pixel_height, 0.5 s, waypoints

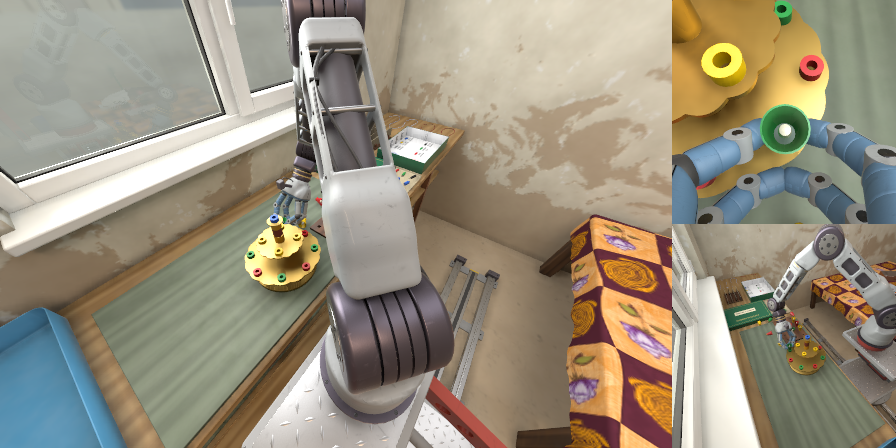R -164 525 534, -35 81 -47, -80 0 60, 17, tips 20 -16 145, 18 18 145, -18 4 141, -18 -5 141. Base. Head -53 45. Camera 623, 0 71 71, 100 0 0

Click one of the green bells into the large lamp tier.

R286223088501500499485t499534479i499451466m500466473r500534473 B500500500
